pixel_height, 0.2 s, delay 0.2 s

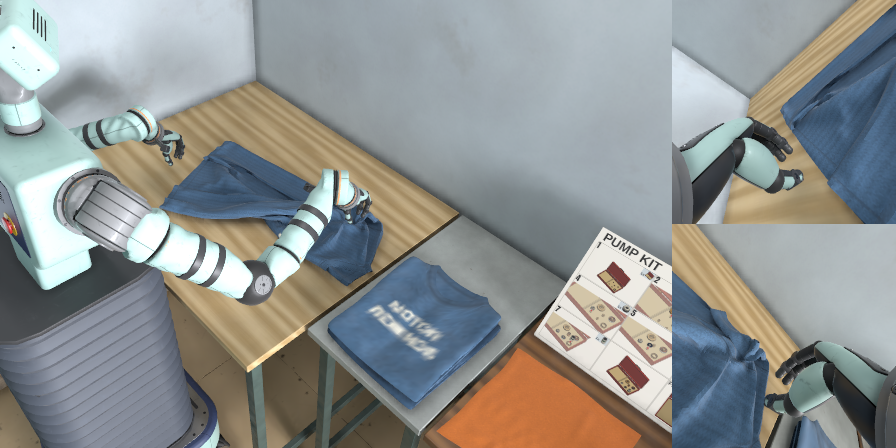R 98 1042 1113, 4 100 4, 66 -6 75, 24, tips 13 21 105, 18 57 105, 3 58 106. L -405 1077 1361, 0 100 1, -43 1 -90, 22, tips 13 -22 104, 18 -57 105, 3 -57 105. Base. Camera 1174, 3 69 72, 100 -5 0

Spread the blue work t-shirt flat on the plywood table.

R356227075501487499499t500499500i500500500m500500500 L175174061500490500501t500500500i500500500m500500500 B500500500
